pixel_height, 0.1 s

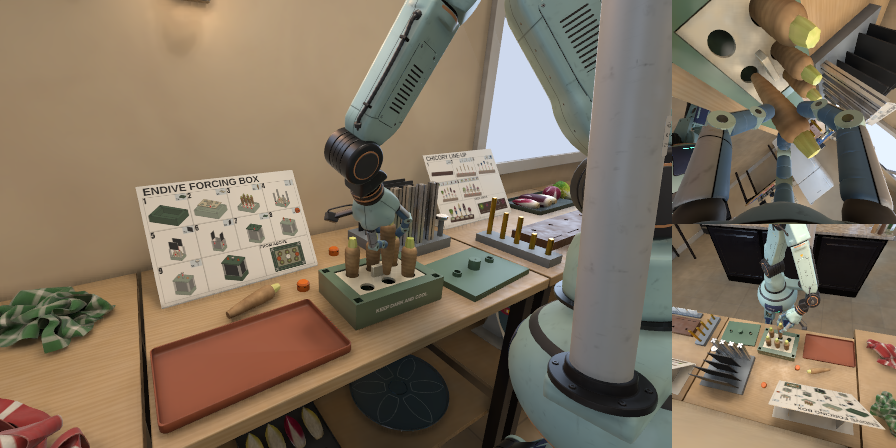R 111 269 679, 33 77 54, 40 -64 66, 32, tips 0 -21 146, 23 12 146, -22 13 146. Base. Camera 449, 0 34 94, 100 0 0

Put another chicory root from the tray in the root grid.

R386239169498500500485t500500500i487499495m514499495 B500500500
